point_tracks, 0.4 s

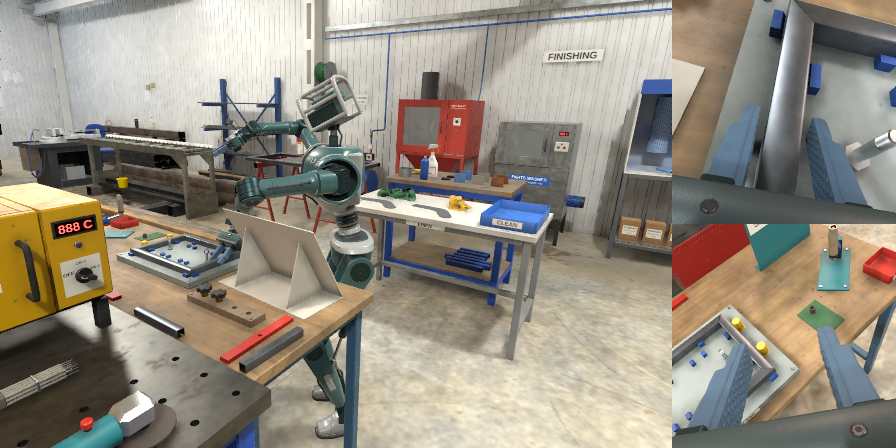R -552 -324 1869, -81 57 -15, -36 -27 89, 49. L -451 138 1546, -46 76 -46, -82 -17 54, 35. Base. Camera 619, 2 -96 -28
0: (236.6, 138.1, 1.886)
1: (215.1, 153.1, 1.838)
2: (213.7, 151.3, 1.899)
10: (234.0, 234.8, 1.601)
11: (211.1, 257.8, 1.561)
12: (220.8, 261.0, 1.531)
base: (0.000, 0.000, 0.000)

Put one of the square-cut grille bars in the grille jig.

0: (236.5, 138.2, 1.887)
1: (215.1, 153.1, 1.838)
2: (213.7, 151.4, 1.900)
10: (233.2, 222.6, 1.585)
11: (209.9, 245.4, 1.546)
12: (219.6, 248.4, 1.516)
